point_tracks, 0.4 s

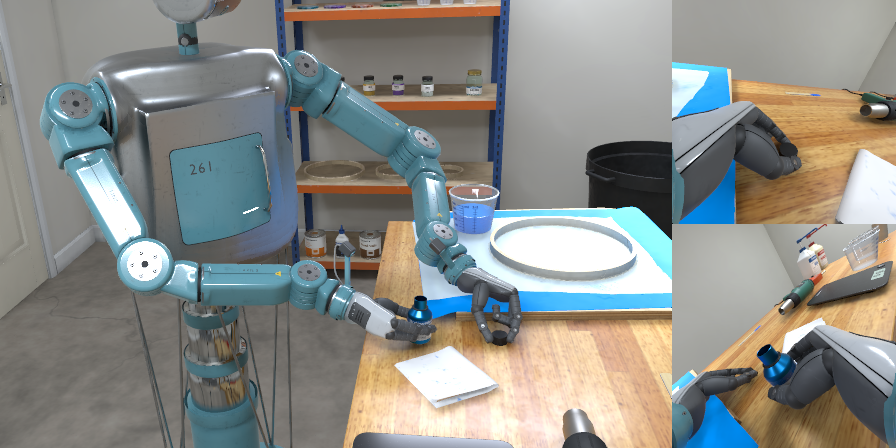R 157 176 1224, 93 18 33, 23 43 -87, 16, tips 11 22 124, 17 60 125, 6 46 60. L 288 196 1231, -3 86 -51, -99 2 11, 11, tips 17 -28 124, 16 -63 125, 7 -45 63. Camera 660, -4 -93 -37
0: (362.2, 314.4, 1.184)
1: (421.5, 318.3, 1.240)
2: (428.6, 329.9, 1.208)
3: (0.011, 0.022, 0.124)
4: (0.017, 0.060, 0.125)
5: (0.006, 0.046, 0.060)
10: (493.9, 273.2, 1.292)
11: (490.3, 334.7, 1.232)
12: (508.5, 334.6, 1.229)
13: (0.017, -0.028, 0.124)
14: (0.016, -0.063, 0.125)
15: (0.007, -0.045, 0.063)

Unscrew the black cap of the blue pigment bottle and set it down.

0: (362.4, 319.5, 1.188)
1: (422.9, 325.5, 1.237)
2: (427.1, 332.4, 1.218)
3: (0.019, 0.073, 0.098)
4: (0.027, 0.008, 0.086)
5: (0.006, 0.045, 0.063)
10: (493.9, 272.6, 1.291)
11: (489.2, 334.2, 1.232)
12: (509.7, 334.0, 1.228)
13: (0.017, -0.024, 0.124)
14: (0.016, -0.065, 0.125)
